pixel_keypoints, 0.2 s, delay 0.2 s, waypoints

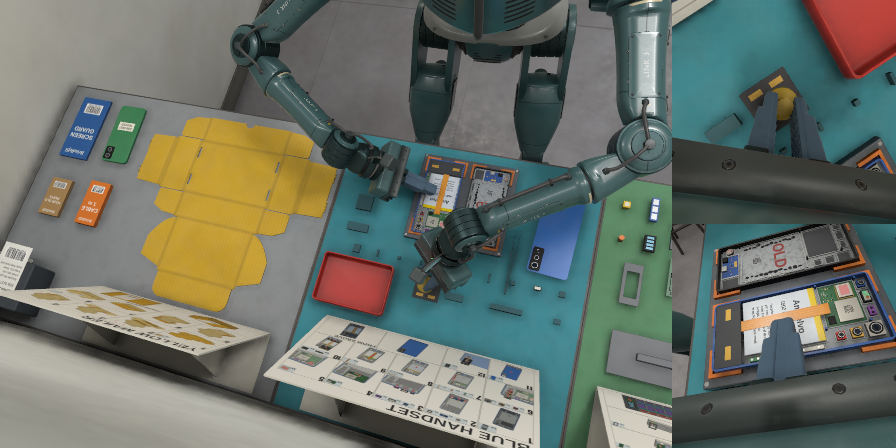R 194 -73 1230, 89 36 27, -28 92 -28, 0. L 179 113 1171, -18 50 85, -47 -80 37, 14. Base. Camera 1178, -20 -33 -92

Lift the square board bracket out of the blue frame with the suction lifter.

R542416507593440509590457508 L615557499587581500593593507 B500500500
